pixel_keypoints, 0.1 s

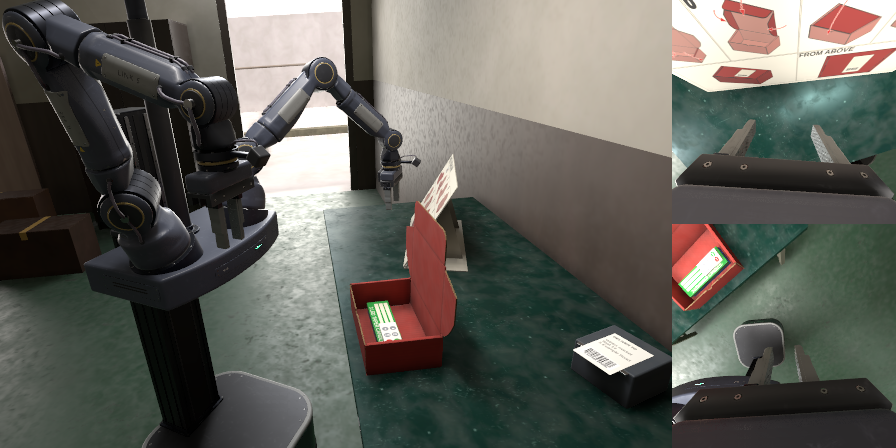R -180 21 715, 6 93 37, -43 36 -83, 30. L 201 -78 1481, 9 92 38, -41 38 -83, 80. Base. Camera 622, -6 -93 -37

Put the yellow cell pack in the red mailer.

R383415500 L559411540557465538562452538 B500500500
